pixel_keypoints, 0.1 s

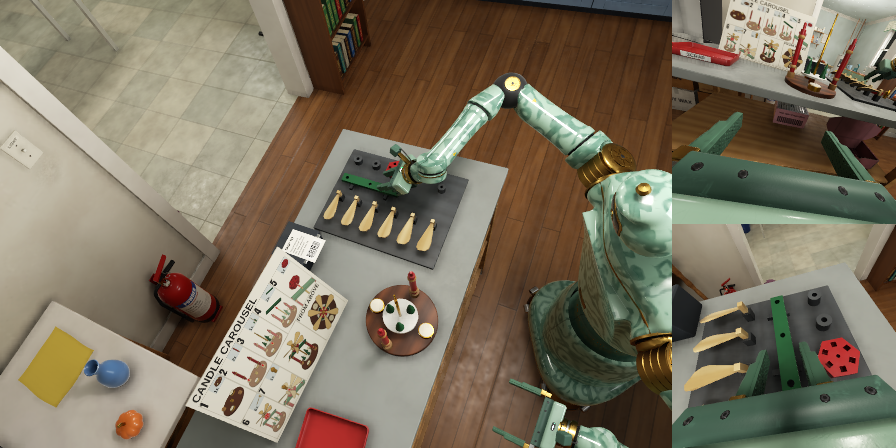R 149 -133 1396, -52 9 85, 42 -84 34, 42. L 415 445 1106, -82 -25 52, 45 -85 29, 110. Base. Camera 1263, -20 -45 -87

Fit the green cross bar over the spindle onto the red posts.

R571423502543446502551422502 L720806500 B500500500
